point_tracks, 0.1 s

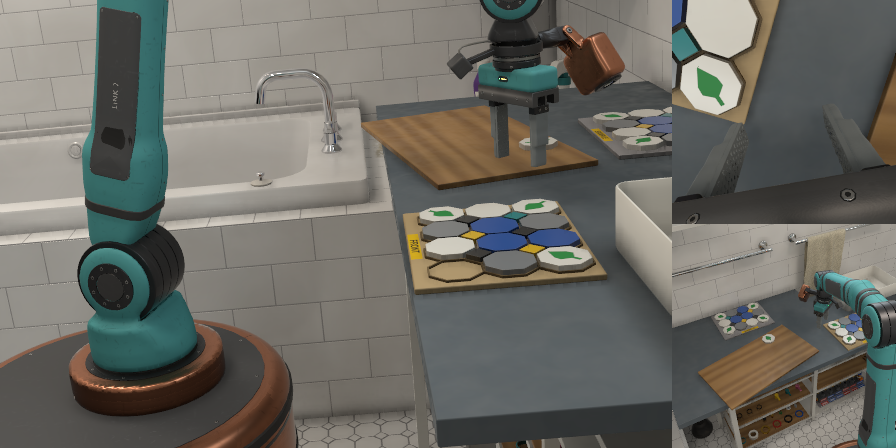R 254 -99 1304, 9 95 31, -51 -22 83, 65. Camera 415, -9 -94 -32
0: (515.6, 65.0, 1.266)
1: (539.8, 156.7, 1.269)
2: (498.5, 146.8, 1.339)

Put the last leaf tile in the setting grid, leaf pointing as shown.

0: (521.6, 56.5, 1.321)
1: (542.3, 145.1, 1.323)
2: (506.1, 134.7, 1.397)
